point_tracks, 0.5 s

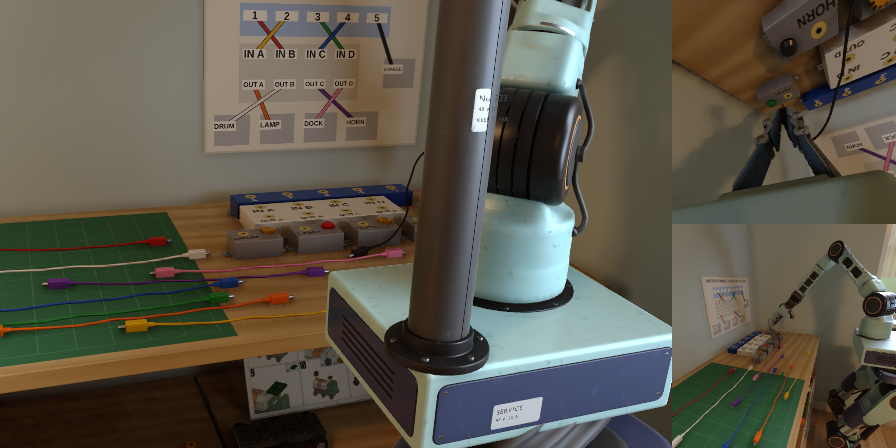R 219 -104 1489, -12 48 87, -99 -1 -13, 12. Base. Camera 501, 6 -94 -34
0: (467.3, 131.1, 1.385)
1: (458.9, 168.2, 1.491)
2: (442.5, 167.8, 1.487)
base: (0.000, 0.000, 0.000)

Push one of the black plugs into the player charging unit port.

0: (454.7, 142.1, 1.425)
1: (444.1, 176.7, 1.532)
2: (434.1, 176.5, 1.529)
